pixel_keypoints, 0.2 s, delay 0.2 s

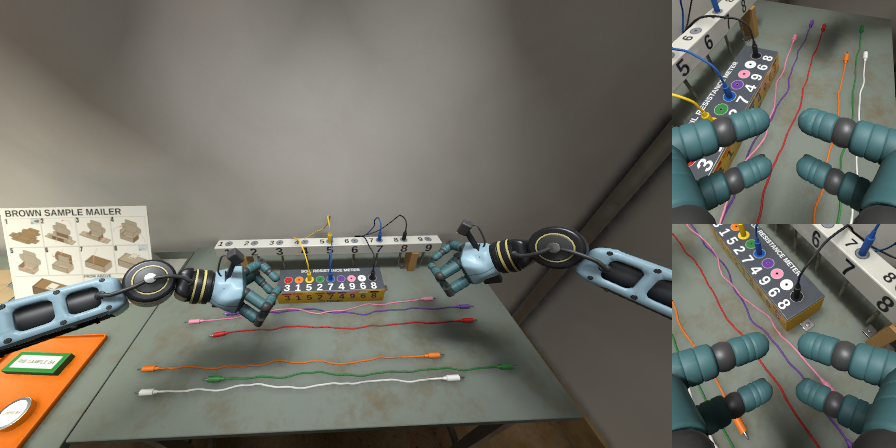R 222 106 521, -62 31 72, 55 -49 68, 16, tips 19 -16 109, 19 16 109, -19 16 109, -19 -16 109. L -118 143 481, 82 21 53, 34 56 -75, 16, tips 19 16 109, 19 -16 109, -19 -16 109, -19 17 109. Base. Camera 1394, 0 -81 -59

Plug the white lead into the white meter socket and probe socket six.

R650577441596616434597601432t500500500i500500500m500500500r500500500 L325611427390647449392627443t500500500i500500500m500500500r500500500 B500500500
